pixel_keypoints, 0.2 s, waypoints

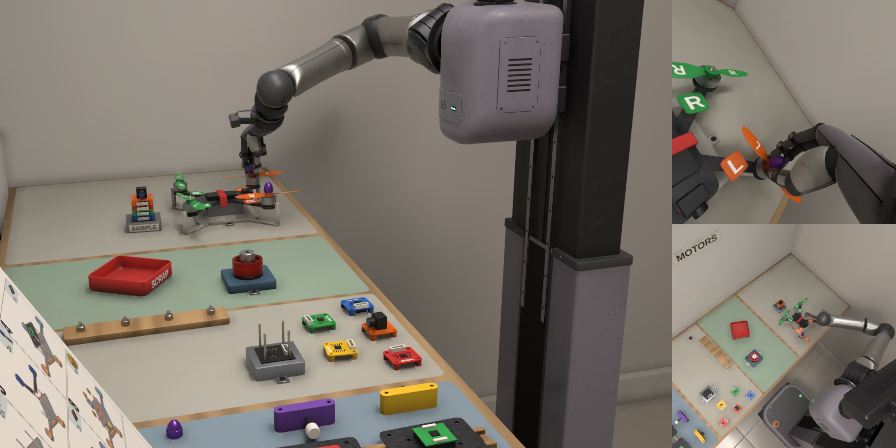R -168 -111 1807, 1 95 30, -44 -27 86, 8, tips 11 30 103, 21 51 105, 5 51 105, -8 34 52. Base. Camera 523, -1 -95 -31

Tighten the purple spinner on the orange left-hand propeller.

R414329500416417502417414499t505524489i496485494m499485492r500500498 B500500500
